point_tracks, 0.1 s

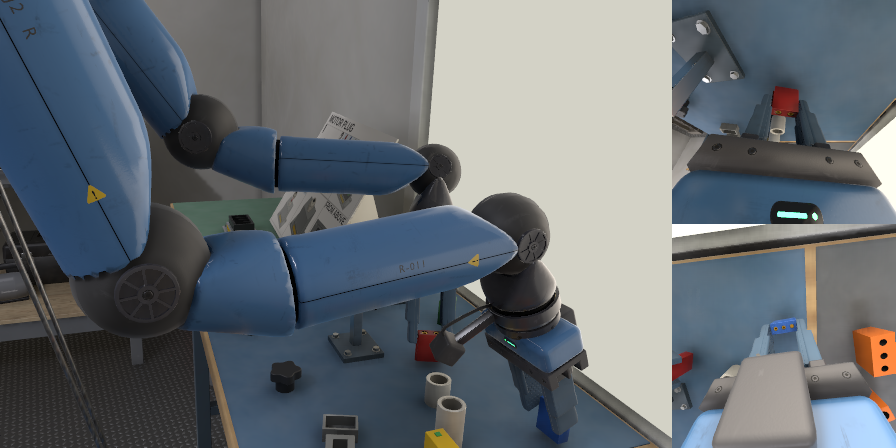R 230 198 631, 32 85 42, 41 27 -87, 35. L 126 149 786, -4 99 -10, 100 4 -3, 35. Base. Camera 410, 3 -96 -29
0: (526.3, 319.4, 0.580)
1: (529.3, 392.2, 0.655)
2: (566.0, 420.0, 0.607)
10: (430.7, 244.4, 0.797)
11: (448.9, 334.1, 0.785)
12: (408.1, 332.3, 0.786)
base: (0.000, 0.000, 0.000)

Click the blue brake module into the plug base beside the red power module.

0: (507.9, 297.6, 0.578)
1: (515.6, 375.5, 0.648)
2: (547.2, 395.7, 0.610)
10: (426.9, 227.1, 0.786)
11: (436.8, 316.4, 0.780)
12: (421.8, 316.7, 0.781)
